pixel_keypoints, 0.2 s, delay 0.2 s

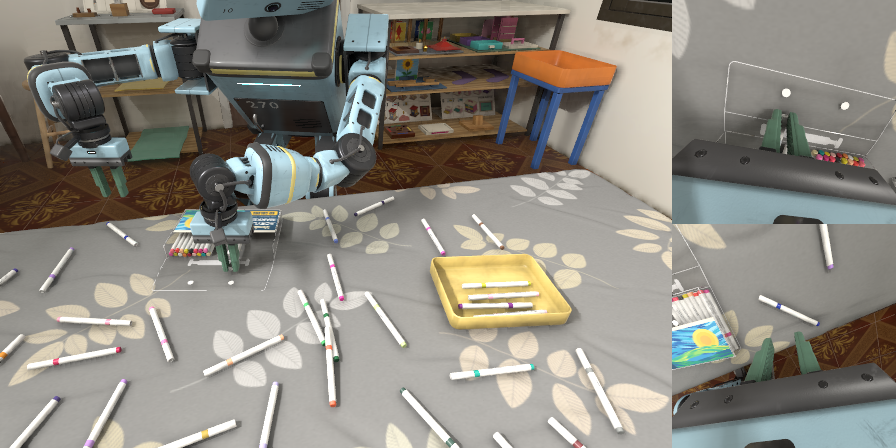R -511 -77 882, 1 82 57, -100 -1 2, 30. L -224 87 814, 0 83 56, -100 0 1, 10. Base. Camera 993, 0 -82 -57

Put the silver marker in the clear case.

R260376500 L390478544390546542408546541 B500500500
